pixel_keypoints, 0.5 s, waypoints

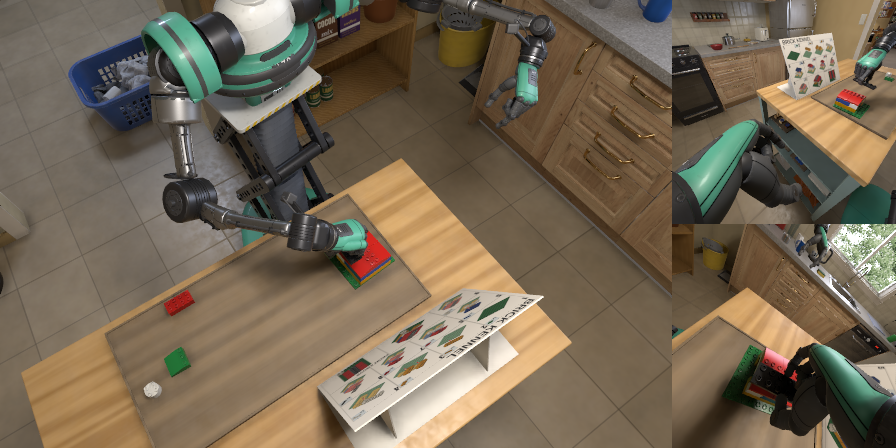R 24 56 1140, 3 50 86, 86 -45 23, 16, tips 17 25 107, 18 67 108, 6 44 64, -10 42 58, -22 41 52. L 407 -283 1254, -53 53 66, -21 -84 50, 38, tips 15 -10 124, 15 -84 125, 6 -43 74, -10 -40 66, -21 -39 59. Base. Camera 2014, -4 -50 -86

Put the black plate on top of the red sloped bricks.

R527497530524539528530531526t500503499i501496499m500500500r501500500l501499501 L694284500651320501662349499t500500500m500500500r500500499l500500500 B500500500
